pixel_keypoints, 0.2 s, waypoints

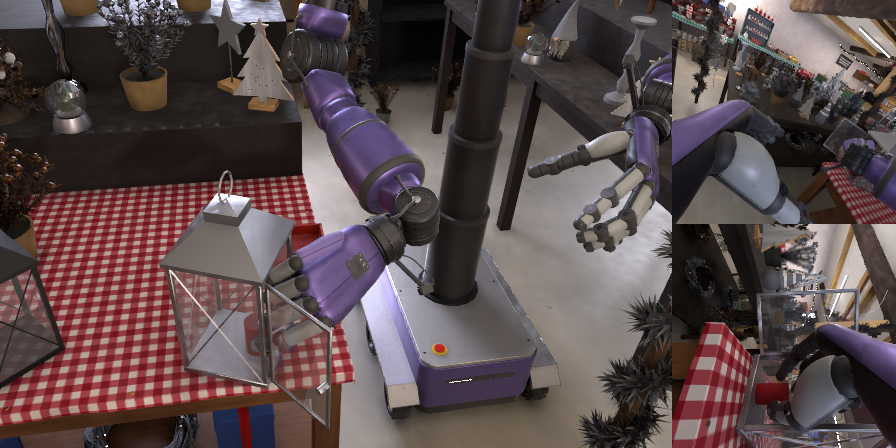R -125 183 1039, -82 43 38, -26 31 -92, 13, tips 26 49 218, 37 119 219, 10 58 152, -18 66 103, -38 66 96. L 436 -54 1136, -88 44 14, -16 -57 81, 168, tips 26 18 216, 37 -182 218, 7 -183 219, -22 -184 213, -49 -181 180. Camera 819, 2 -82 -58

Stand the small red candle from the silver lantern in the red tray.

R484614500433646498427658502t500503500i500497500m500500500r500500500l501499501 L781415500701421500746498500
